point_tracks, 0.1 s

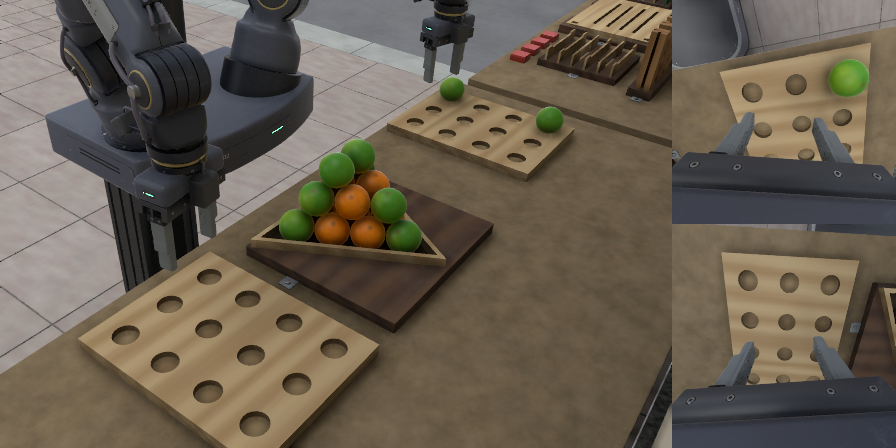R -188 25 866, -4 81 58, 48 -50 72, 70. L 227 -326 1453, -4 81 58, 79 -34 51, 70. Base. Camera 701, 3 -81 -58
0: (178.5, 161.3, 0.796)
1: (164.5, 261.2, 0.834)
2: (209.2, 224.8, 0.898)
10: (448.5, 15.8, 1.382)
11: (455.5, 66.6, 1.476)
12: (426.0, 75.8, 1.430)
base: (0.000, 0.000, 0.000)

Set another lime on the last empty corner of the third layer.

0: (178.6, 161.2, 0.796)
1: (164.5, 261.1, 0.834)
2: (209.2, 224.8, 0.898)
10: (456.4, 13.6, 1.431)
11: (461.5, 62.4, 1.526)
12: (435.5, 72.2, 1.476)
